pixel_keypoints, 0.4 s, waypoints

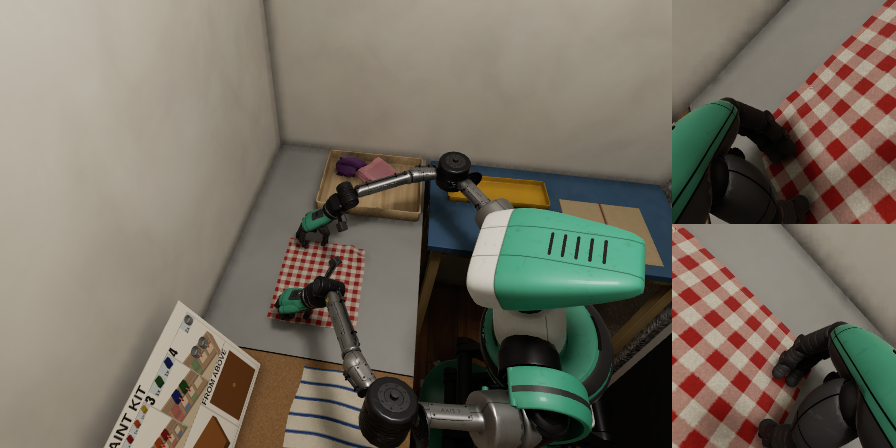R -69 62 1370, 1 68 73, -100 2 -1, 38, tips 15 20 124, 23 73 126, 6 74 125, -10 40 66, -22 39 60. L -111 250 1195, 0 68 74, 94 25 -23, 38, tips 15 -21 124, 24 -73 126, 6 -73 125, -10 -40 66, -22 -39 60. Base. Camera 1861, 0 -68 -73

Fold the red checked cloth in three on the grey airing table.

R476490501485528501470528501t500500500i500500500m500500501r500499500l500500500 L457595501t500500500i500501500m500501500r500500500l500500500 B500500500
